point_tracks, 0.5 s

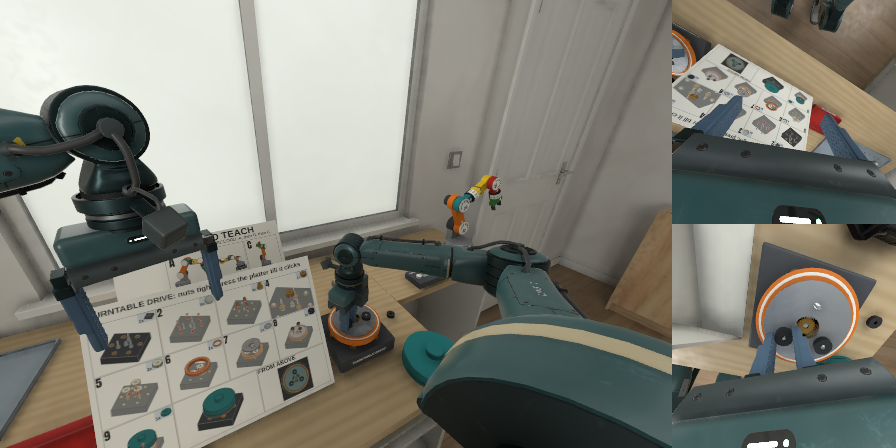R 32 249 629, 0 92 40, 57 -33 75, 24. L -210 105 302, 0 91 40, -74 27 -62, 110. Base. Camera 574, 0 -92 -40
0: (348.3, 281.6, 0.582)
1: (342.8, 325.8, 0.613)
2: (351.9, 315.1, 0.646)
10: (130.5, 218.1, 0.253)
11: (91.8, 338.4, 0.262)
12: (218.1, 285.7, 0.342)
base: (0.000, 0.000, 0.000)

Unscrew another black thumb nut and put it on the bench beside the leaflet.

0: (348.6, 281.5, 0.583)
1: (337.2, 322.6, 0.623)
2: (357.5, 317.4, 0.639)
10: (130.8, 218.2, 0.254)
11: (92.2, 338.3, 0.262)
12: (218.2, 285.7, 0.342)
